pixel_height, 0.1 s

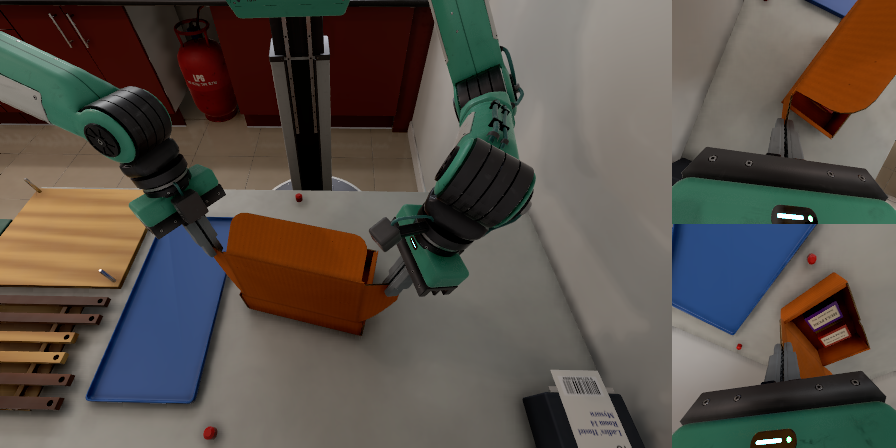R -203 426 262, 22 94 -24, 65 4 76, 2. L 84 426 193, -31 94 -11, -23 4 97, 2. Base. Camera 619, 0 81 58, 100 0 0

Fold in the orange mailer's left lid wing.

R220240192497530499498 L387276191497470502498
